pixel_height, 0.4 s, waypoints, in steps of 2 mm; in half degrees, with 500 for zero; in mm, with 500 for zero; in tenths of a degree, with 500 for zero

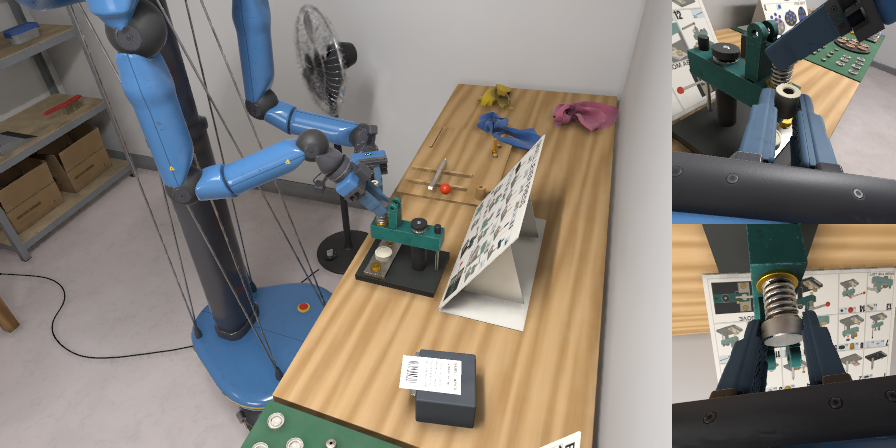R 37 745 1012, 66 75 -11, 16 -1 99, 33. L 26 758 1112, 9 12 -99, -100 -1 -9, 18. Base. Camera 1717, -6 61 79, 100 10 0

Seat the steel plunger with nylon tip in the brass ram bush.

R380206484500500501467 L374188477500500500482 B500500500
